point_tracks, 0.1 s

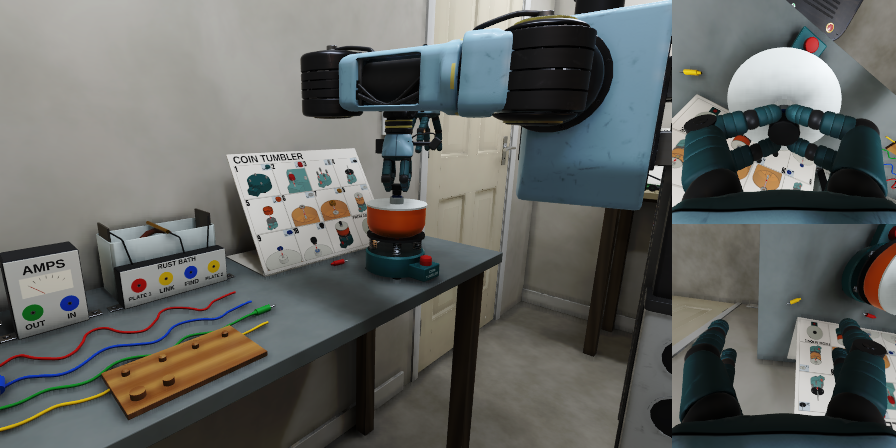R 239 -211 1082, 1 97 23, -62 19 -77, 112, tips 19 -66 131, 19 66 131, -19 66 131, -19 -66 131. L 137 -67 889, 1 97 23, -25 23 -94, 3, tips 19 9 109, 19 -10 109, -19 -10 109, -19 10 109. Base. Camera 321, -1 -97 -23
0: (424.1, 100.3, 1.054)
1: (432.4, 145.2, 1.132)
2: (410.9, 147.0, 1.031)
3: (0.019, -0.066, 0.131)
4: (0.019, 0.066, 0.131)
5: (-0.019, 0.066, 0.131)
6: (-0.019, -0.066, 0.131)
10: (397.3, 139.1, 0.861)
11: (395.4, 194.3, 0.878)
12: (396.5, 192.7, 0.900)
13: (0.019, 0.009, 0.109)
14: (0.019, -0.010, 0.109)
15: (-0.019, -0.010, 0.109)
16: (-0.019, 0.010, 0.109)
base: (0.000, 0.000, 0.000)

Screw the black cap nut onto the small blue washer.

0: (424.1, 100.3, 1.054)
1: (432.4, 145.1, 1.132)
2: (410.9, 147.0, 1.031)
10: (397.1, 139.3, 0.861)
11: (395.2, 194.4, 0.879)
12: (396.4, 192.9, 0.900)
14: (0.019, -0.009, 0.108)
15: (-0.019, -0.010, 0.108)
